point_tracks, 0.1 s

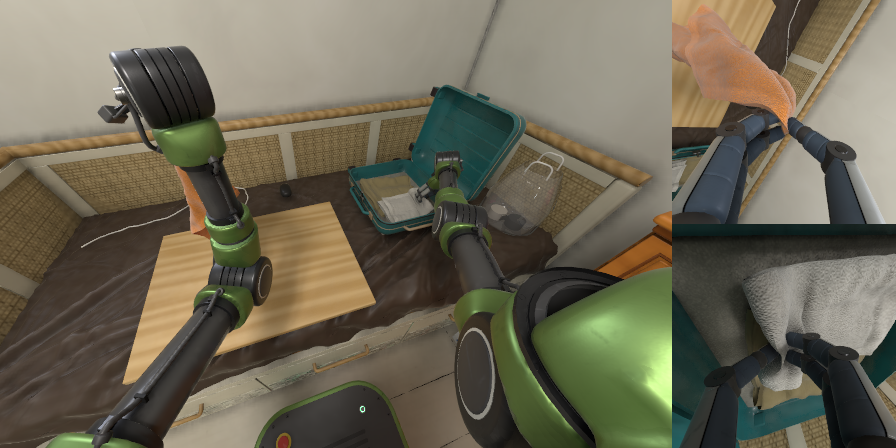R 382 -116 999, -32 50 81, -90 11 -42, 5, tips 0 -13 145, 12 9 146, -12 8 147. L -313 -204 447, -37 2 93, -58 -79 -21, 0, tips 0 9 146, 12 -7 147, -12 -5 147. Base. Head -18 46. Camera 722, 0 -69 -72
0: (439.4, 179.5, 0.903)
1: (422.7, 196.9, 1.005)
2: (418.6, 197.2, 0.994)
3: (0.000, -0.013, 0.145)
4: (0.012, 0.009, 0.146)
5: (-0.012, 0.008, 0.147)
10: (155.5, 85.0, 0.336)
11: (174.6, 116.5, 0.445)
12: (181.9, 125.3, 0.449)
13: (0.000, 0.009, 0.146)
14: (0.012, -0.007, 0.147)
15: (-0.012, -0.005, 0.147)
base: (0.000, 0.000, 0.000)
head: (-0.313, 0.803)

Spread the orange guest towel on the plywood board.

0: (439.4, 179.6, 0.902)
1: (422.3, 197.0, 1.003)
2: (419.0, 197.3, 0.994)
3: (0.000, 0.015, 0.129)
4: (0.012, -0.012, 0.135)
5: (-0.012, -0.018, 0.133)
10: (155.3, 84.9, 0.335)
11: (174.5, 116.4, 0.445)
12: (181.7, 125.3, 0.449)
13: (0.000, -0.023, 0.126)
14: (0.012, 0.018, 0.133)
15: (-0.012, 0.018, 0.134)
